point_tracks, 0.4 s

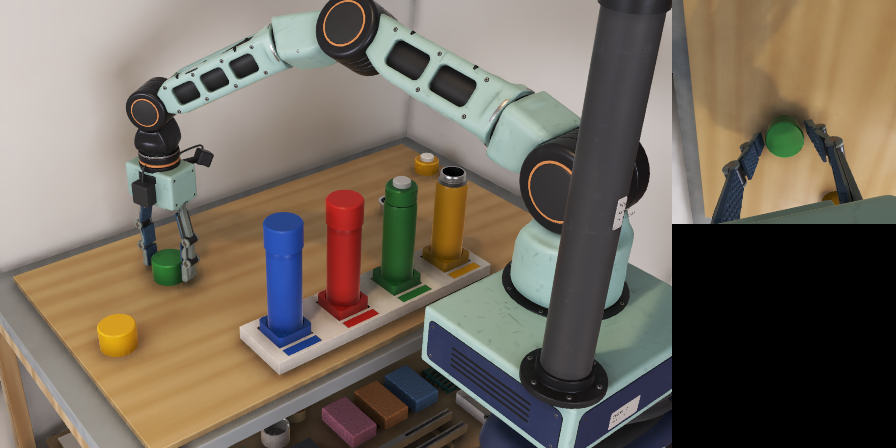R -277 61 1480, -2 86 51, 84 29 -46, 72. Base. Camera 864, 1 -86 -52
0: (162.2, 196.4, 1.419)
1: (147.5, 250.9, 1.501)
2: (189.2, 268.2, 1.459)
base: (0.000, 0.000, 0.000)

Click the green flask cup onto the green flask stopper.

0: (162.2, 196.2, 1.418)
1: (153.2, 253.1, 1.495)
2: (183.1, 265.5, 1.465)
